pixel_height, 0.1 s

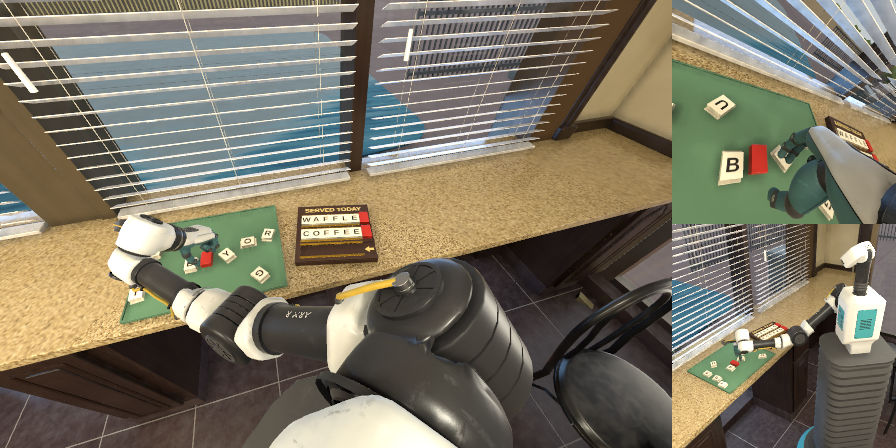R -384 601 455, -1 100 -4, 32 4 95, 42, tips 15 18 124, 24 75 125, 6 75 125, -10 40 66, -21 39 60. Base. Head -56 46. Camera 677, 0 72 69, 100 0 0

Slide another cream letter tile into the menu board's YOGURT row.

R203254075500500500499t500500500i500500500m500500500r500500501l500500500 B531548440 E501500
